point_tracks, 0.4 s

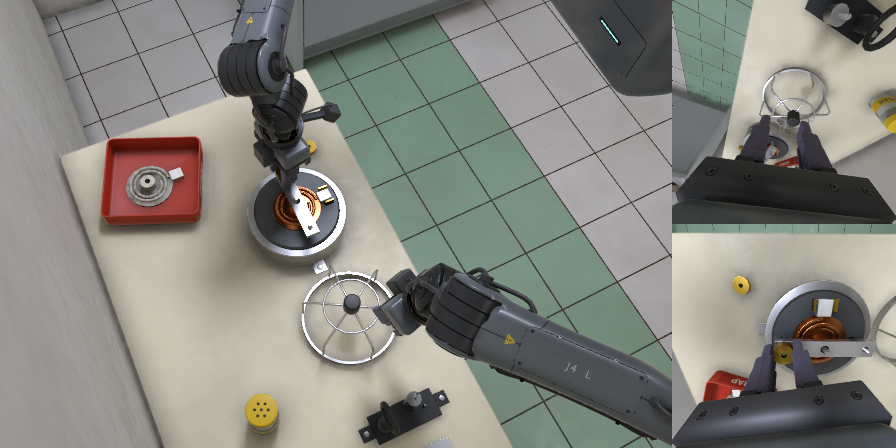R -92 -93 1268, -4 42 91, 59 74 -31, 26. L 88 123 1104, -26 15 95, -76 58 -29, 39. Base. Camera 1219, 4 -42 -91
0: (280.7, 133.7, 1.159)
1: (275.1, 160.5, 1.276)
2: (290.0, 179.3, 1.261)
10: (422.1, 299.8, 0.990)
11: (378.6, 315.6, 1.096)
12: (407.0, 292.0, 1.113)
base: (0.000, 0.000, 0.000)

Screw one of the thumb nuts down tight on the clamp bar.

0: (280.7, 133.7, 1.159)
1: (281.1, 165.0, 1.272)
2: (284.0, 174.7, 1.265)
10: (422.2, 299.7, 0.990)
11: (378.7, 315.5, 1.096)
12: (407.1, 291.9, 1.113)
